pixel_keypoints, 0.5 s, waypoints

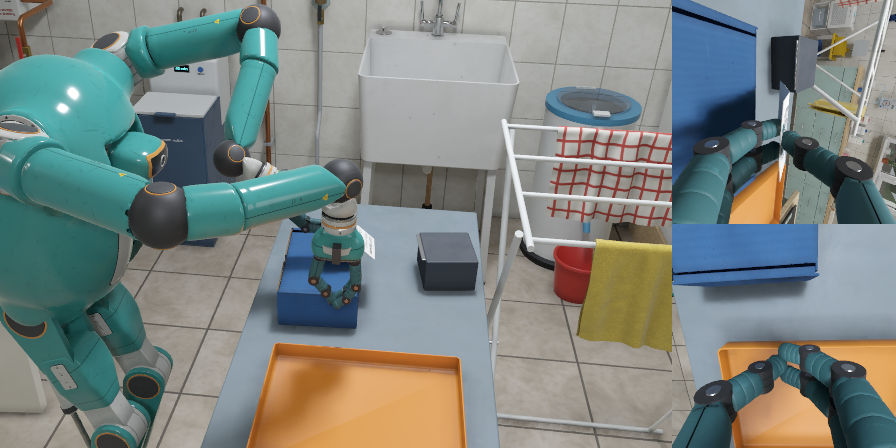R -1 130 1288, -4 85 52, 100 7 -4, 0, tips 0 -6 145, 12 3 146, -12 3 146. L -7 -8 1447, 83 50 25, 56 -70 -44, 0, tips 0 5 144, 12 -8 146, -12 -8 146. Base. Camera 902, 2 -86 -51

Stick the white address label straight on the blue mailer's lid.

R501522500493606500504608500t500502499i500499500m500499499 L419453491472494491468504491t500493497i500506498m500505498 B499500500
